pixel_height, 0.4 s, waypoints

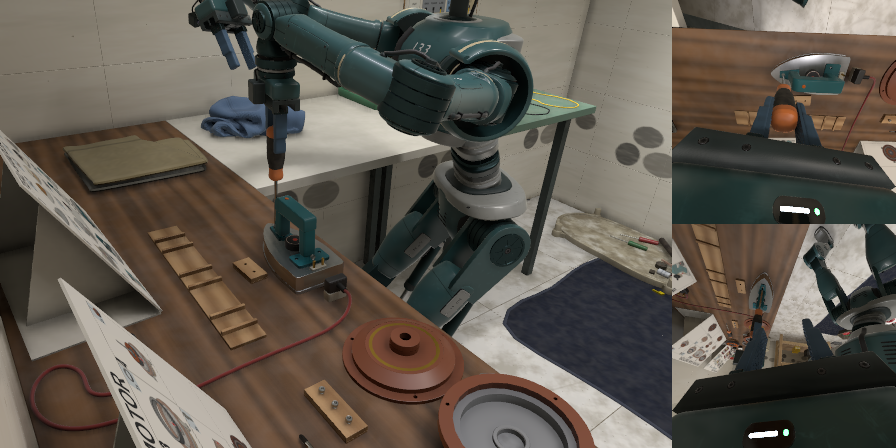R -177 242 1111, 41 83 -38, 46 17 87, 50. L -93 341 925, -1 100 1, 41 1 -91, 28. Base. Camera 558, 2 48 88, 100 -4 0

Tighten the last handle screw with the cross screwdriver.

R241062315500499501500 L275137226500441500480 B500499500
